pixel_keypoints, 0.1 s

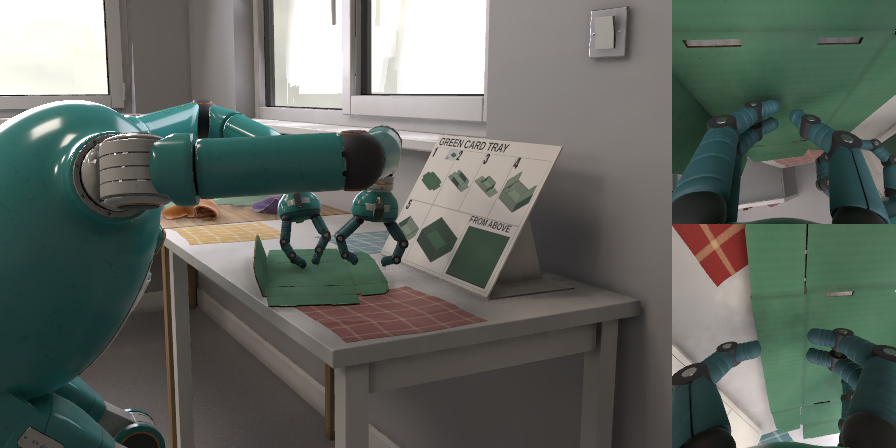R 64 79 1515, -11 98 15, -99 -9 -10, 45, tips 0 -32 130, 12 31 131, -12 30 131. L -58 71 1601, 18 94 -30, 98 -17 4, 11, tips 0 15 145, 12 -12 146, -12 -14 147. Base. Camera 365, -1 -99 -17

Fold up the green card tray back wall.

R546480503555573504522568504t500500500i500500500m500500500 L458474500478552500460558500t500500500i500488504m500500500 B500500500
